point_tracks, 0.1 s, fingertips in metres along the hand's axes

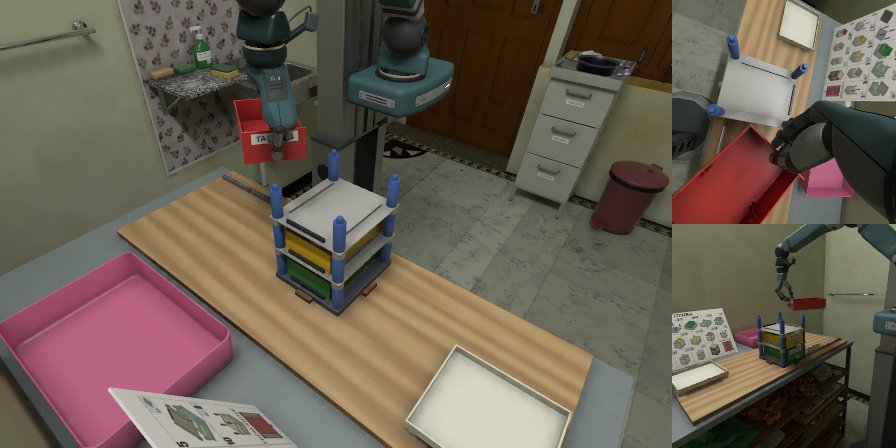R -108 -162 719, -24 28 93, 28 94 -21, 4, tips 15 35 124, 24 54 125, 6 54 126. Base. Camera 1486, 2 -78 -63
0: (282.8, 92.9, 0.608)
1: (272.7, 126.2, 0.721)
2: (276.1, 138.2, 0.716)
3 thumb: (0.015, 0.035, 0.124)
4 index: (0.024, 0.054, 0.125)
5 middle: (0.006, 0.054, 0.126)
base: (0.000, 0.000, 0.000)

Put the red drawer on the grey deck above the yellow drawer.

0: (299.7, 89.9, 0.614)
1: (280.9, 125.3, 0.723)
2: (285.1, 135.0, 0.720)
3 thumb: (0.016, 0.044, 0.122)
4 index: (0.024, 0.052, 0.124)
5 middle: (0.006, 0.049, 0.123)
